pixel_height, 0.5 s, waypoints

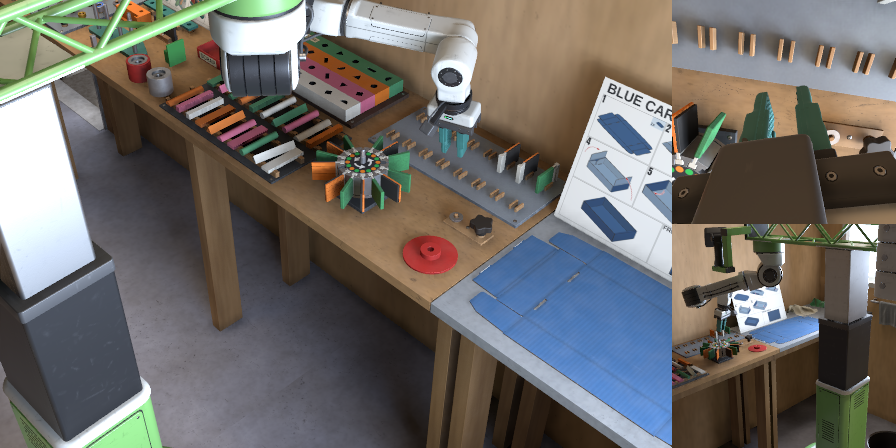R 229 1061 1463, 10 98 20, 88 1 -47, 24. Base. Camera 1161, -1 65 76, 100 1 0

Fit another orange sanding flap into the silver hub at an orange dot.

R506134085503532497500 B500500500
